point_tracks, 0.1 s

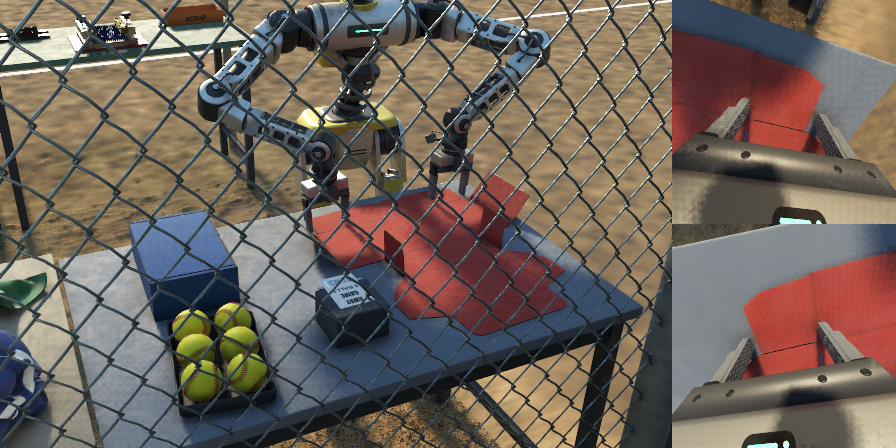R -22 -6 1925, 6 86 50, 89 -28 37, 91. L 309 -88 2079, -7 89 45, 89 -15 44, 91. Base. Camera 926, 0 -88 -47
0: (323.5, 178.9, 1.865)
1: (307.1, 226.5, 1.905)
2: (345.6, 214.6, 1.946)
10: (452.1, 151.0, 2.026)
11: (462.4, 188.7, 2.104)
12: (429.6, 194.1, 2.055)
base: (0.000, 0.000, 0.000)

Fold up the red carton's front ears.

0: (324.7, 179.8, 1.868)
1: (308.3, 227.3, 1.908)
2: (346.8, 215.4, 1.949)
10: (451.3, 152.5, 2.026)
11: (461.5, 190.2, 2.104)
12: (428.8, 195.5, 2.055)
